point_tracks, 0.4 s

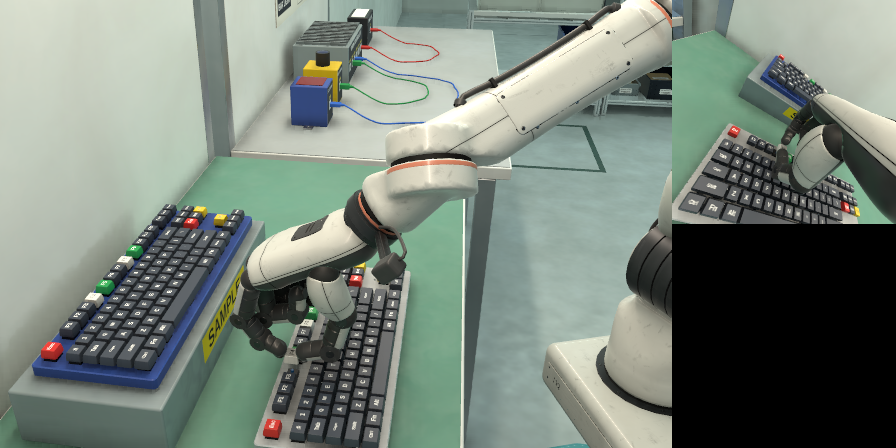R -53 154 810, -4 87 49, -96 -17 21, 2, tips 25 48 155, 26 80 157, 9 64 89, -14 61 80, -31 59 73. Camera 564, 0 -88 -47
0: (290.8, 268.6, 0.751)
1: (298.6, 356.7, 0.808)
2: (280.4, 352.8, 0.812)
3: (0.025, 0.048, 0.155)
4: (0.026, 0.080, 0.157)
5: (0.009, 0.064, 0.089)
6: (-0.014, 0.061, 0.080)
7: (-0.031, 0.059, 0.073)

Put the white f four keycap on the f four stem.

0: (292.1, 269.4, 0.753)
1: (298.0, 357.6, 0.809)
2: (281.5, 354.0, 0.813)
3: (0.025, 0.055, 0.152)
4: (0.027, 0.073, 0.154)
6: (-0.014, 0.062, 0.079)
7: (-0.030, 0.059, 0.073)
